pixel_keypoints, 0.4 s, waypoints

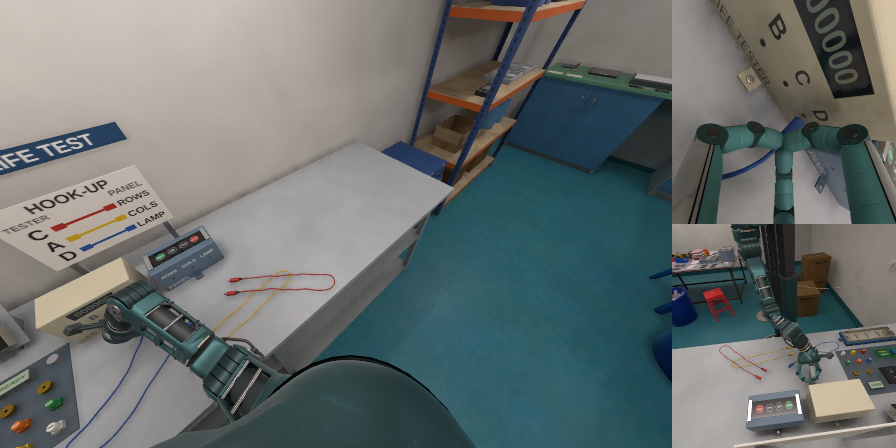R -556 242 644, -49 10 87, 38 -87 31, 3, tips 0 -10 136, 7 4 133, -10 6 136. Base. Camera 682, 0 -68 -74

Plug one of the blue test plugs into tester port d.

R291636512303623512306617508t500504498i499499500m505497497
